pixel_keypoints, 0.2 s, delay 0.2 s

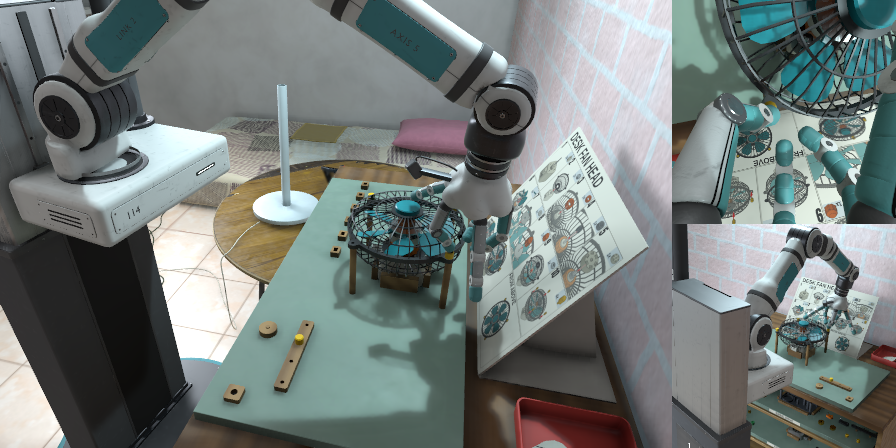R 203 30 749, -3 73 68, 97 -15 21, 27, tips 0 -20 145, 113 -37 129, 13 18 147, -13 18 146, -111 -36 131. Base. Camera 567, 0 -85 -52

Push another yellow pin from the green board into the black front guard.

R641440502609531501638523502t500497502i501500499m499500500r500500500l499499499 B500500500
